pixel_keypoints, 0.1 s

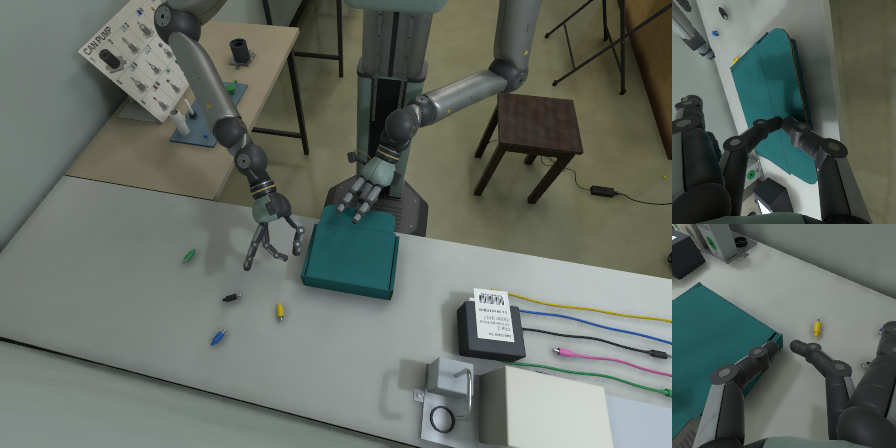R -113 68 806, 36 92 13, -89 38 -24, 13, tips 0 -16 145, 23 102 129, 0 15 147, -23 103 129. L 67 -33 873, -38 86 34, 45 -15 88, 0, tips 0 6 144, 23 -92 138, 0 -8 147, -23 -90 139. Base. Camera 837, -4 -52 -86

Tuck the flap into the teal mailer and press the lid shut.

R440501448469559477457569477t500500500i500499500m500500500r500499501 L544423524526483520523485520t500498499i500501500m500505498r500494495 B500500500
